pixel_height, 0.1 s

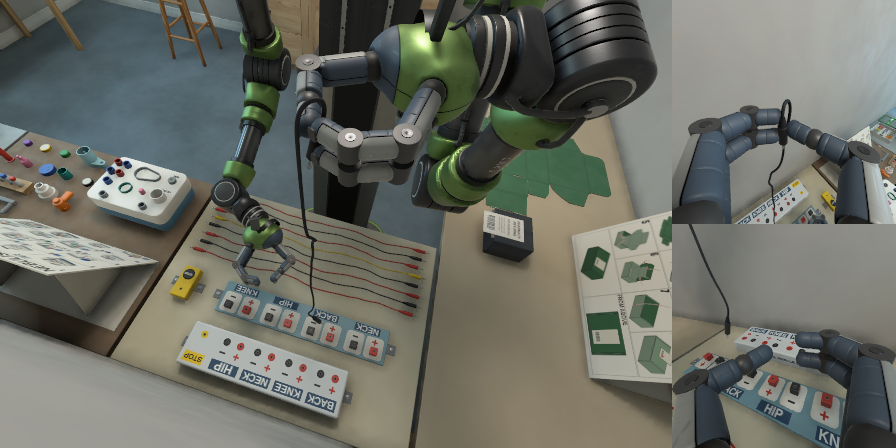R -116 651 240, 14 14 -98, -99 0 -15, 22, tips 0 -20 129, 12 19 131, -12 19 131. L -12 150 157, -78 9 -62, -62 0 78, 3, tips 0 10 129, 12 -10 130, -12 -11 131. Base. Camera 810, 5 85 52, 100 -6 0

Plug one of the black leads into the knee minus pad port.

R264283160500500500501t500500500i500499500m500500500 L304140660500500500497t500493495i500506497m500507496 B500500500
